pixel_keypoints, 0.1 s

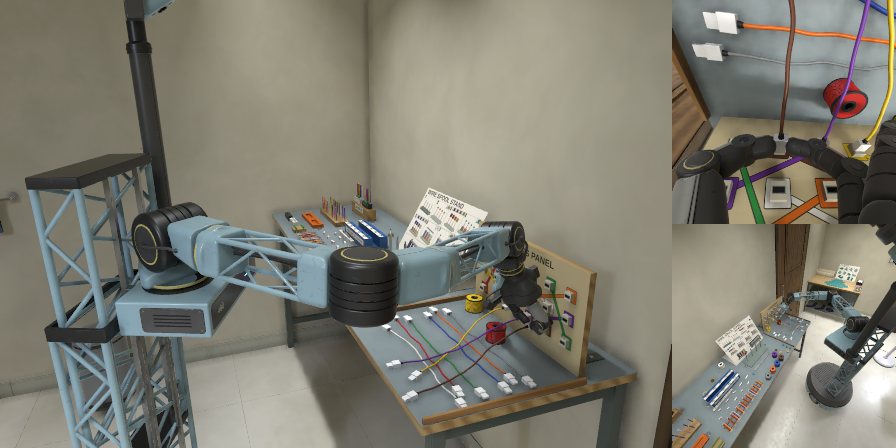R 494 256 1257, 40 80 44, -36 -30 88, 10, tips 0 -22 158, 30 122 159, 0 12 161, -30 126 155. Base. Camera 719, -4 -96 -29

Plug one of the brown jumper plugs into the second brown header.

R681604505694658508689652501t500513494i500502499m500479487r500500500 B500500500
